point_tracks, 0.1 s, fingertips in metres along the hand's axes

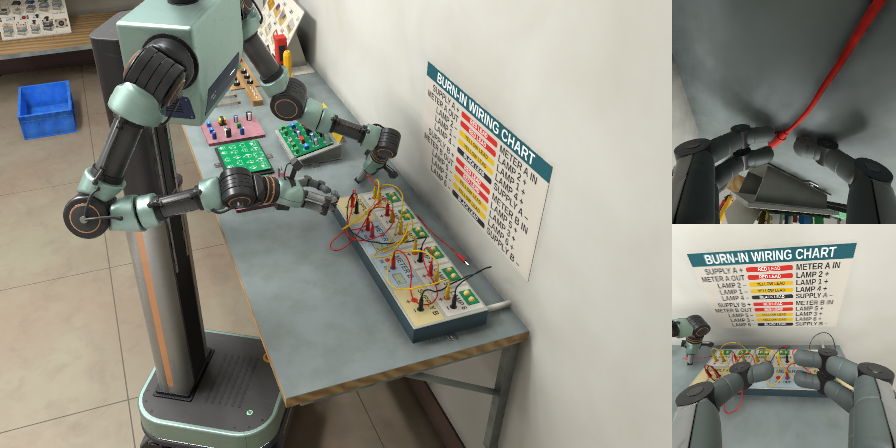R -7 -68 1578, 87 4 50, 41 54 -74, 19, tips 0 -19 130, 12 17 131, -12 17 131. L 98 -161 2243, -23 33 91, -66 63 -40, 18, tips 0 18 129, 12 -17 131, -12 -17 131. Base. Camera 1197, 0 -81 -59
0: (284.8, 190.2, 1.518)
1: (328.6, 189.1, 1.592)
2: (335.4, 197.6, 1.564)
3 thumb: (0.000, -0.019, 0.130)
4 index: (0.012, 0.017, 0.131)
5 middle: (-0.012, 0.017, 0.131)
10: (375.6, 158.3, 2.134)
11: (361.3, 177.2, 2.236)
12: (368.8, 170.2, 2.251)
13 thumb: (0.000, 0.018, 0.129)
14 index: (0.012, -0.017, 0.131)
15 middle: (-0.012, -0.017, 0.131)
base: (0.000, 0.000, 0.000)

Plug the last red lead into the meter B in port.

0: (284.7, 190.2, 1.518)
1: (328.5, 189.1, 1.592)
2: (335.3, 197.6, 1.564)
3 thumb: (0.000, -0.018, 0.130)
10: (375.2, 159.6, 2.136)
11: (361.1, 178.5, 2.238)
12: (368.6, 171.4, 2.253)
13 thumb: (0.000, 0.019, 0.129)
14 index: (0.012, -0.017, 0.130)
